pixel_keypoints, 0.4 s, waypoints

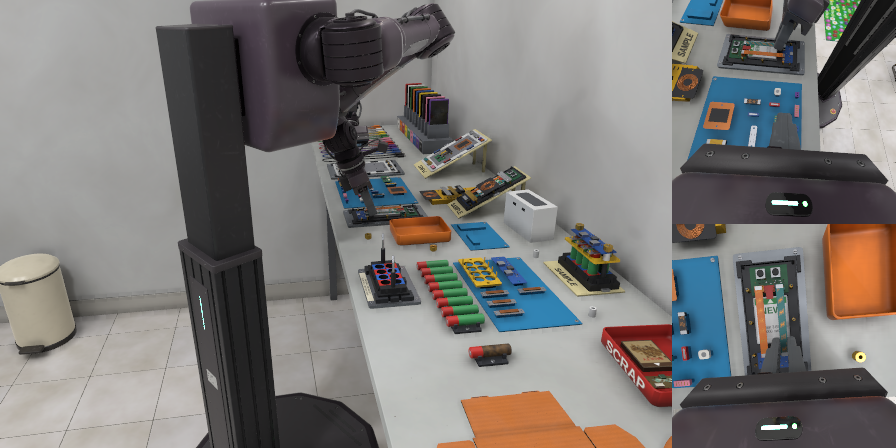R 92 -38 1393, 39 83 39, 11 38 -92, 10. L 48 -167 1565, 9 93 -34, -99 7 -8, 0. Base. Camera 1391, -3 -92 -39

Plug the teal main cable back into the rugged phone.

R517416500533471505535481495 L511359500 B500500500
